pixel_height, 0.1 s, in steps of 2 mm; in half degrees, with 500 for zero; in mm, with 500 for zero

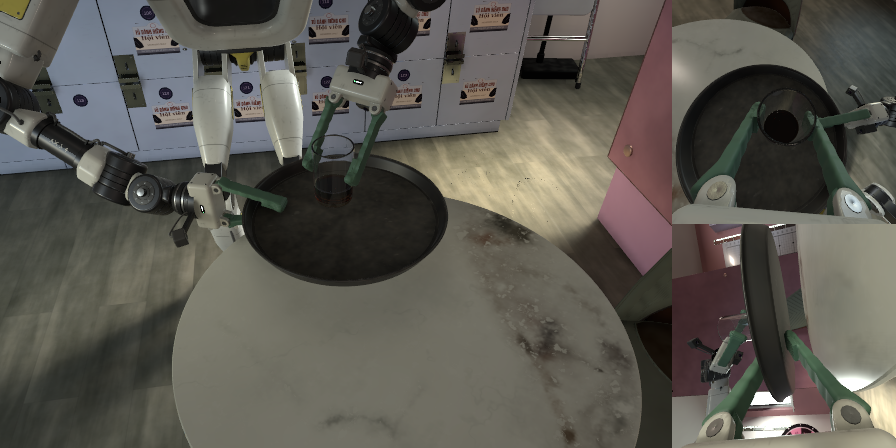R -106 620 767, 97 -5 -24, 5 100 -1, 3. L -12 515 740, -37 71 -60, -85 0 53, 64. Camera 1397, -1 65 76, 100 1 0

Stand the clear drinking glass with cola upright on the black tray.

R279207389500500498497 L331177430500500500486
